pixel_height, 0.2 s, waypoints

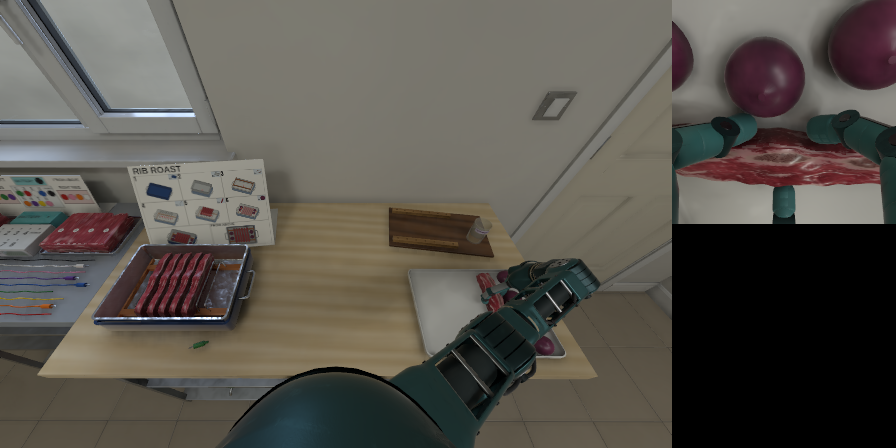R 486 673 320, -13 99 0, -47 -7 -88, 54, tips 0 -30 150, 23 13 149, -42 24 152. Base. Head 0 47. Camera 699, 0 73 68, 100 0 0

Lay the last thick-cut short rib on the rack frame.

R505296049500500500486t500499500i498499499m521488495
